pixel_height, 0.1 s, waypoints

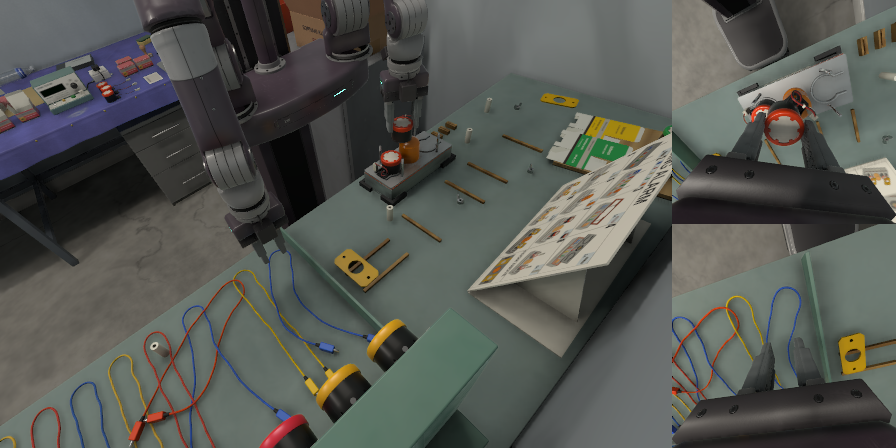R -199 517 390, 0 100 0, 83 0 56, 29. L 99 455 691, -1 100 -1, 99 1 11, 50. Base. Camera 618, -10 75 65, 99 13 0

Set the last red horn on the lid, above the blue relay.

R271249101500498500500 L411117163500518499490 B500500500
